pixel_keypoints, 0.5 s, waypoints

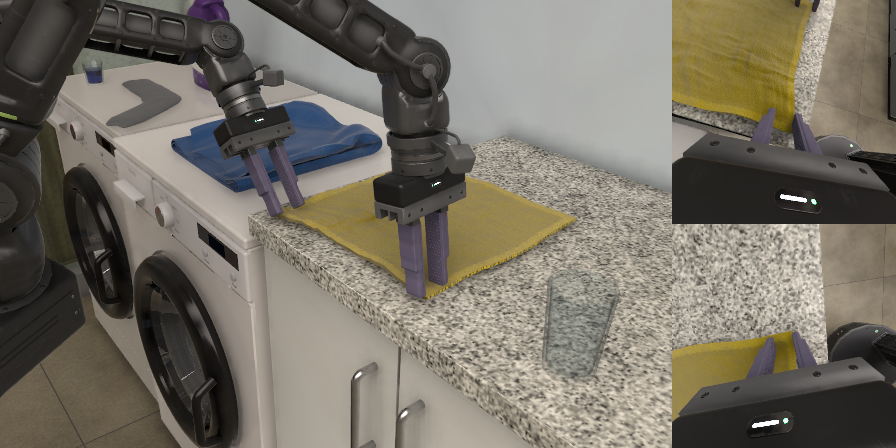R 113 69 834, 11 93 36, -75 31 -59, 30. L -77 -31 1025, 40 92 -2, -75 31 -59, 30. Camera 1361, -1 -89 -46

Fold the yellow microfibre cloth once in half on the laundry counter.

R584447502600575499579592506 L419364502440477506461465501
